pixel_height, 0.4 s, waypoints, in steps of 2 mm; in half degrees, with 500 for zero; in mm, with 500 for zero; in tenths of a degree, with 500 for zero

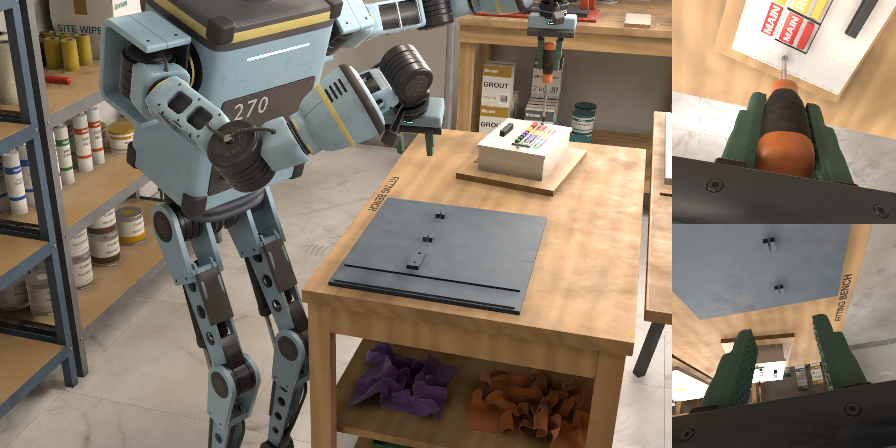R 142 576 1557, 14 83 54, -97 0 25, 44. L 519 586 2161, 1 100 0, -95 1 31, 29. Base. Camera 1678, 0 43 90, 100 1 0

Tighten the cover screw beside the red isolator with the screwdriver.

R414146551 L547064546499399500471 B500500500
